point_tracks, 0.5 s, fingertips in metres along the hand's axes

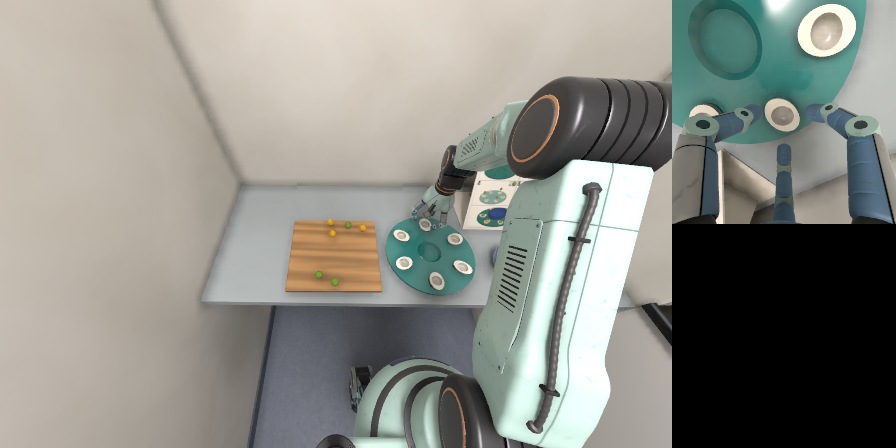R 320 -18 783, 0 57 82, -36 -77 53, 53, tips 0 -34 147, 30 17 147, -30 18 147. Base. Head 0 54. Camera 642, 0 -58 -81
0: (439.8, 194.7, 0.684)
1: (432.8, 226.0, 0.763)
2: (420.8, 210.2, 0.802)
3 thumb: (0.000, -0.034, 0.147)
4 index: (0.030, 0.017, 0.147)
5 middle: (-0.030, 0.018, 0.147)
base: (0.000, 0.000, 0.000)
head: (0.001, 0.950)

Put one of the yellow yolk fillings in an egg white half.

0: (405.0, 194.6, 0.669)
1: (400.9, 225.0, 0.751)
2: (391.2, 212.0, 0.783)
3 thumb: (0.000, -0.029, 0.146)
4 index: (0.024, 0.014, 0.146)
5 middle: (-0.024, 0.014, 0.146)
head: (-0.002, 0.950)
